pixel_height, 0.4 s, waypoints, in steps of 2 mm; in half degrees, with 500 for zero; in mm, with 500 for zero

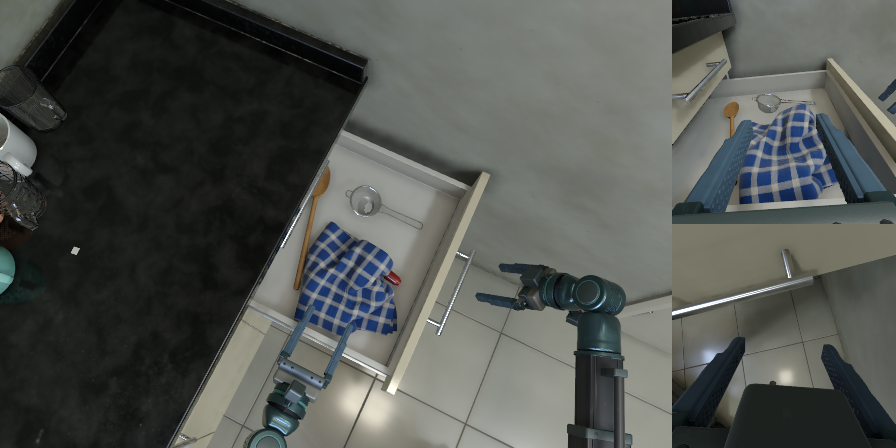R 336 1091 196, -50 83 25, 66 18 73, 80. L -14 949 98, 43 23 87, 90 0 -44, 65. Camera 1678, 0 96 29, 100 0 0

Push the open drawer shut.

R474291318535475521500 L319338376509500495500
